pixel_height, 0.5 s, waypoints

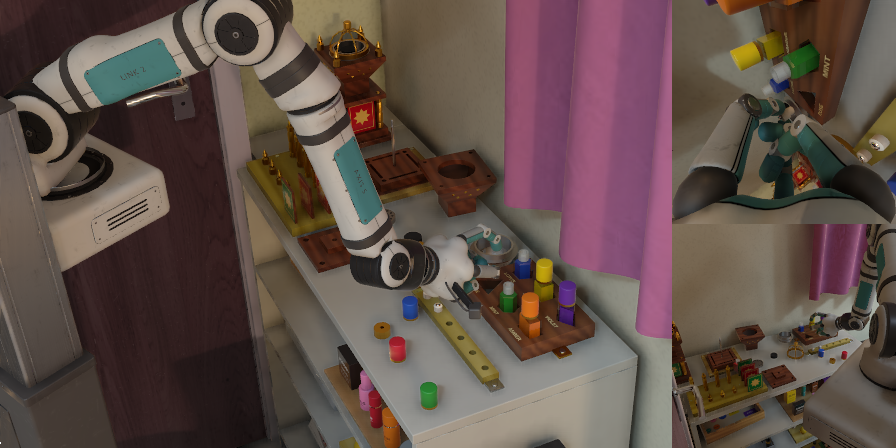R 161 1033 1392, 67 50 55, -72 26 64, 13, tips 0 -12 145, -22 7 87, -9 -14 111, -9 13 147, -39 -13 146. Base. Camera 1115, -4 55 83, 100 8 0

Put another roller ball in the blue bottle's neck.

R516244093499549500487t500504498i501499506m498498493r502495497l500500500
